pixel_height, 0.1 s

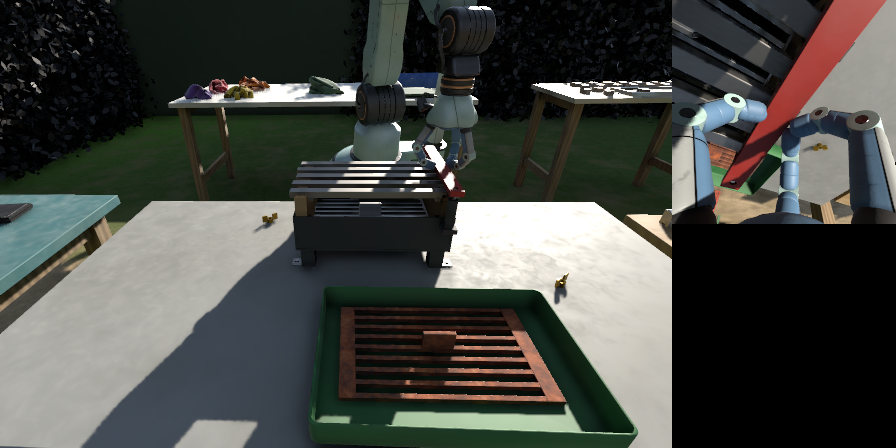R 223 264 683, 0 100 0, 100 0 -3, 18, tips 0 -26 134, 7 11 129, -6 11 128. Base. Camera 451, -1 50 87, 100 2 0

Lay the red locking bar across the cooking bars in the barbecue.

R443169183500500500485t500521487i492486489m507487491
